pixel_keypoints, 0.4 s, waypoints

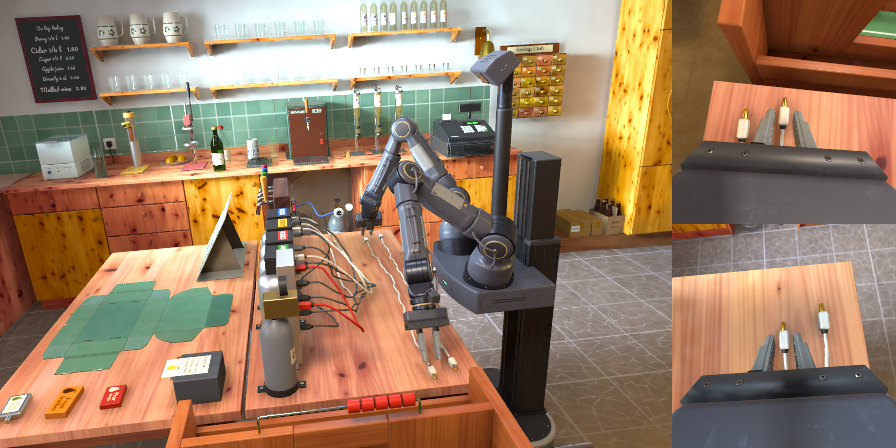R 137 36 2209, -3 59 81, 99 -9 10, 25. L 252 347 1310, 11 96 -26, -99 9 -10, 25. Base. Camera 823, -5 -94 -33

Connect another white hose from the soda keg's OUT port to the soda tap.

R532497507525520507535519507 L587644505586714504602711504 B500500500
